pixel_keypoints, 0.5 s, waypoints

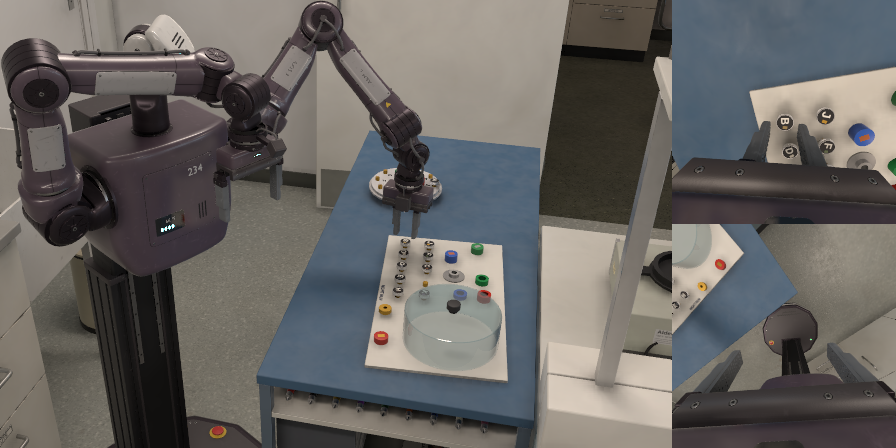R -157 -38 1500, -2 86 51, -71 35 -62, 110. L 168 17 1969, -2 86 51, 92 21 -33, 34. Base. Camera 1952, 1 -86 -51

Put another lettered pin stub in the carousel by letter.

R412379500441450500387486500 L571458507579526507557519507 B500500500
